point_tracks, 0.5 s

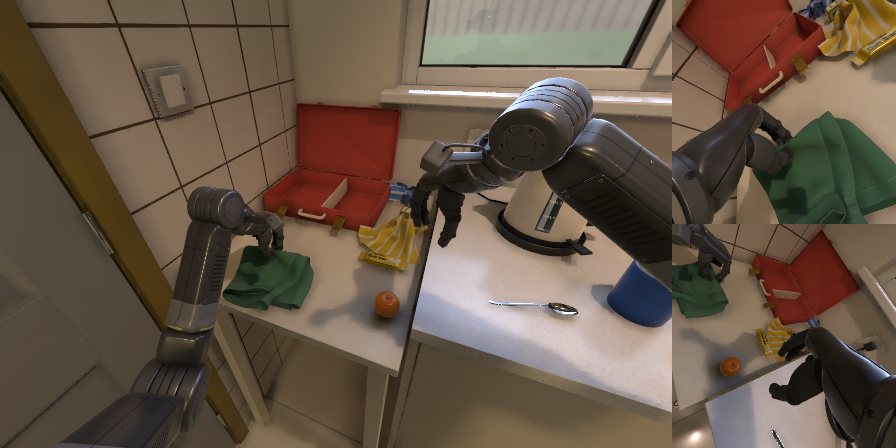R 163 8 466, 3 82 57, -30 -54 79, 46, tips 15 17 124, 24 77 125, 6 78 125, -10 40 66, -21 39 60. L -151 68 671, 4 80 60, -33 58 -74, 4, tips 14 -34 124, 23 -52 126, 6 -54 125, -10 -43 56, -22 -42 51. Base. Head 17 29. Camera 1330, -3 -82 -57
0: (445.1, 160.7, 0.398)
1: (443.0, 239.2, 0.440)
2: (420.5, 217.8, 0.492)
3: (0.015, 0.017, 0.124)
4: (0.024, 0.077, 0.125)
5: (0.006, 0.078, 0.125)
6: (-0.010, 0.040, 0.066)
7: (-0.021, 0.039, 0.060)
10: (263.4, 210.4, 0.598)
11: (270.7, 254.3, 0.662)
12: (275.7, 247.7, 0.680)
13: (0.014, -0.034, 0.124)
14: (0.023, -0.052, 0.126)
15: (0.006, -0.054, 0.125)
16: (-0.010, -0.043, 0.056)
17: (-0.022, -0.042, 0.051)
base: (0.000, 0.000, 0.000)
head: (0.304, 0.506)

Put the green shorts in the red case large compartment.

0: (445.2, 160.7, 0.397)
1: (443.2, 239.3, 0.440)
2: (420.6, 217.8, 0.492)
5: (0.006, 0.077, 0.125)
10: (259.0, 203.7, 0.626)
11: (267.6, 245.3, 0.693)
12: (271.0, 240.1, 0.708)
13: (0.017, -0.054, 0.117)
14: (0.021, -0.041, 0.121)
15: (0.005, -0.045, 0.120)
17: (-0.021, -0.041, 0.052)
